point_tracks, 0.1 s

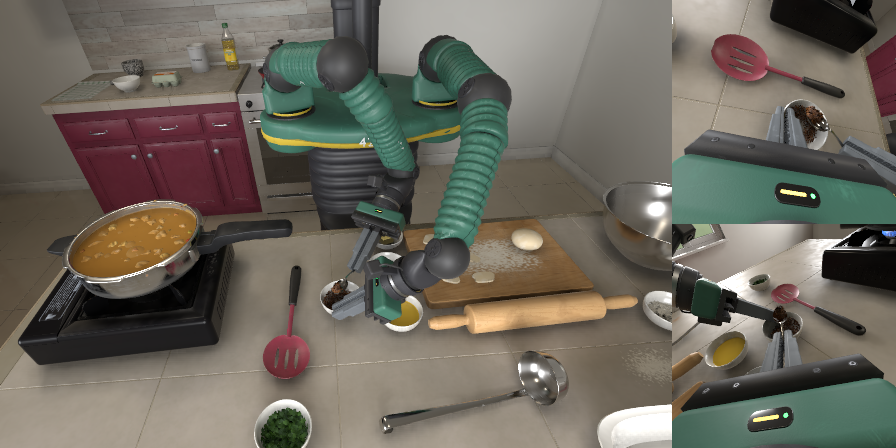R 44 91 809, -46 84 -30, -84 -30 45, 6. L 8 176 746, -65 47 60, 5 -76 65, 5. Base. Camera 626, -5 -80 -60
0: (377.9, 218.7, 0.845)
1: (360.0, 266.3, 0.803)
2: (349.9, 262.3, 0.815)
10: (381.8, 287.9, 0.675)
11: (339.2, 304.1, 0.754)
12: (338.7, 315.2, 0.738)
base: (0.000, 0.000, 0.000)

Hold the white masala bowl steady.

0: (377.9, 218.6, 0.845)
1: (359.0, 265.8, 0.804)
2: (351.1, 262.6, 0.813)
10: (381.7, 287.8, 0.675)
11: (339.1, 305.2, 0.753)
12: (338.7, 314.1, 0.740)
